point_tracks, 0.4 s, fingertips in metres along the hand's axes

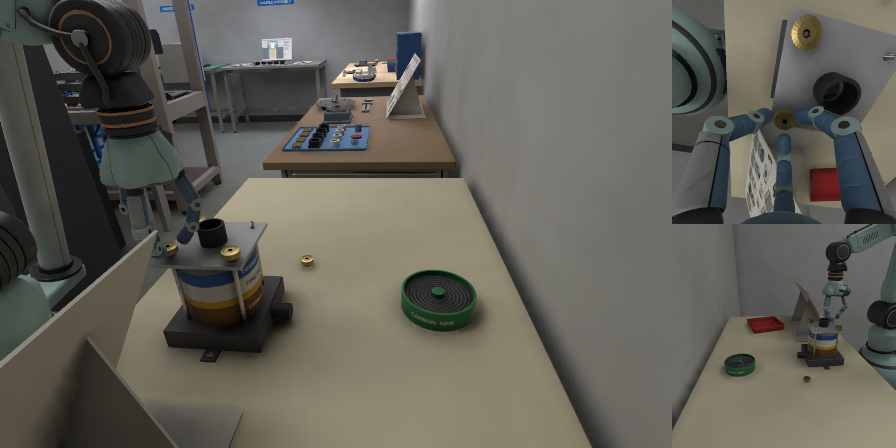R -237 22 520, 4 88 47, 90 17 -39, 31, tips 0 -24 146, 20 11 147, -20 12 147. Base. Camera 431, -5 -88 -47
0: (138.7, 155.0, 0.463)
1: (150.6, 235.5, 0.530)
2: (177.1, 242.4, 0.510)
3 thumb: (0.000, -0.024, 0.146)
4 index: (0.020, 0.011, 0.147)
5 middle: (-0.020, 0.012, 0.147)
base: (0.000, 0.000, 0.000)

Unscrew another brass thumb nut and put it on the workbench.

0: (140.3, 159.6, 0.466)
1: (168.6, 233.7, 0.545)
2: (160.4, 252.2, 0.500)
3 thumb: (0.000, -0.023, 0.147)
